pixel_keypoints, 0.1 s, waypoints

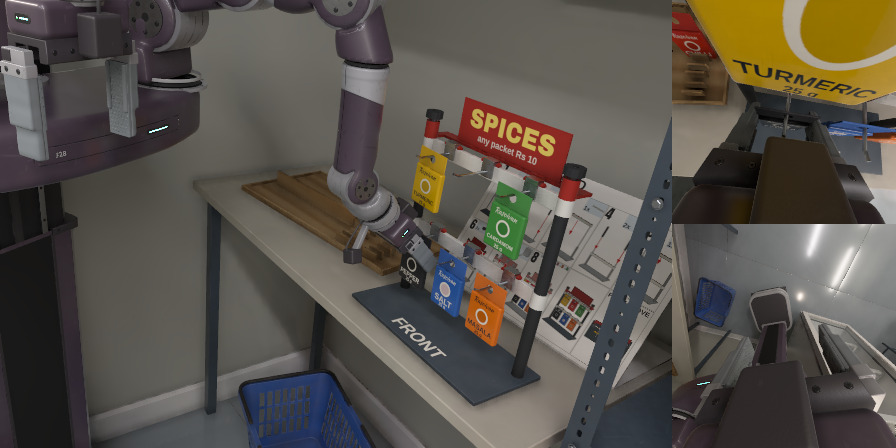R -246 -88 579, -9 91 41, -47 32 -82, 94. L 144 54 1086, 53 54 66, 52 40 -75, 66. Base. Camera 601, 10 -91 -41

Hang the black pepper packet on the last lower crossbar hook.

R236167501291348500194382500 L547491501595564497562528504 B500500500
